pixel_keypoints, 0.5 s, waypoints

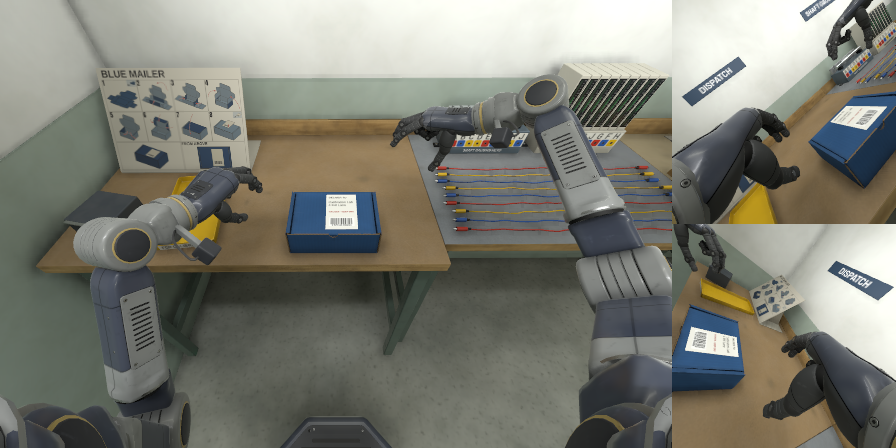R 178 -160 617, -33 48 82, -80 -60 3, 86, tips 15 -3 124, 24 98 126, 7 98 126, -10 40 66, -21 39 60. L -177 -44 551, 24 16 96, -35 94 -7, 47, tips 15 -16 125, 24 -79 126, 6 -78 126, -10 -40 66, -21 -39 59. Base. Head 0 48. Camera 1405, 0 -67 -75

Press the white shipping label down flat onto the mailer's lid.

R612329500598416500556371500t500491499i500507499m500508500r500500500l500500500 L371440500402506497422426503t500528498i500473498m500472499r500500500l500500500 B501500500 E500499
